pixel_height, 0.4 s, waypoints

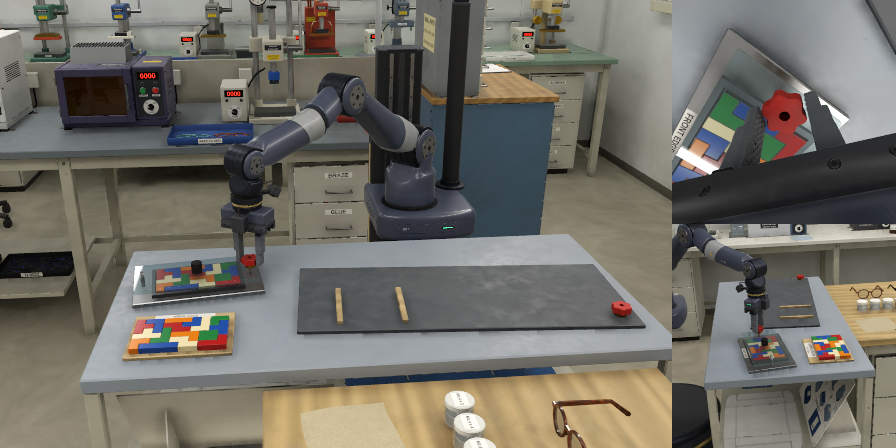R -195 660 1410, 0 100 0, 92 0 -39, 40. Base. Camera 716, 0 38 92, 100 0 0

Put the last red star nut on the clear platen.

R249255059500500500506 B500500500
